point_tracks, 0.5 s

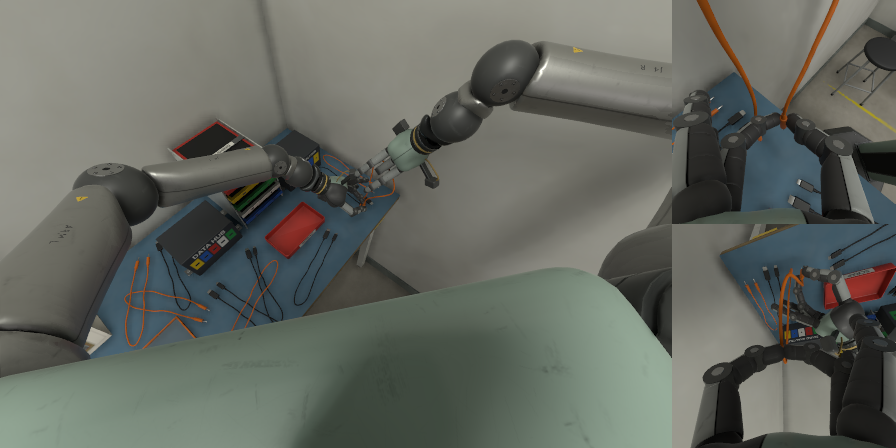R 127 -148 611, -29 10 95, -77 56 -29, 0, tips 0 -8 130, 23 78 145, 0 6 131, -23 78 145. L 80 -59 747, 76 32 56, -2 88 -48, 3, tips 0 11 145, 23 -86 142, 0 -10 147, -23 -86 142. Base. Camera 755, 0 -48 -88
0: (413.2, 145.4, 0.496)
1: (387.8, 162.9, 0.614)
2: (382.1, 166.7, 0.608)
3: (0.000, -0.008, 0.130)
4: (0.023, 0.078, 0.145)
5: (0.000, 0.006, 0.131)
6: (-0.023, 0.078, 0.145)
10: (330.8, 188.7, 0.680)
11: (360.9, 207.3, 0.742)
12: (360.6, 201.1, 0.753)
13: (0.000, 0.011, 0.145)
14: (0.023, -0.086, 0.142)
15: (0.000, -0.010, 0.147)
16: (-0.023, -0.086, 0.142)
base: (0.000, 0.000, 0.000)

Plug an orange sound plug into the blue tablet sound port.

0: (446.3, 161.4, 0.520)
1: (414.7, 176.3, 0.636)
2: (410.0, 180.6, 0.629)
3: (0.000, -0.006, 0.127)
4: (0.023, 0.081, 0.144)
5: (0.000, 0.001, 0.127)
6: (-0.023, 0.081, 0.143)
10: (335.0, 182.0, 0.652)
11: (361.9, 203.4, 0.724)
12: (361.7, 197.9, 0.734)
13: (0.000, -0.004, 0.138)
15: (0.000, 0.013, 0.135)
16: (-0.023, -0.087, 0.142)
